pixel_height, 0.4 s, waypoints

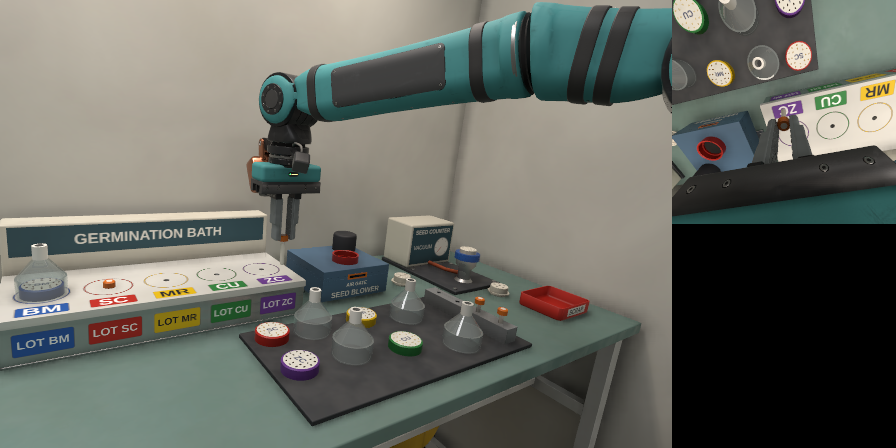R -76 191 731, 1 100 0, -84 1 -55, 17. Base. Camera 354, 2 22 97, 100 -9 0

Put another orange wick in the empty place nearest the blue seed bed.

R171229160500500501496 B500500500
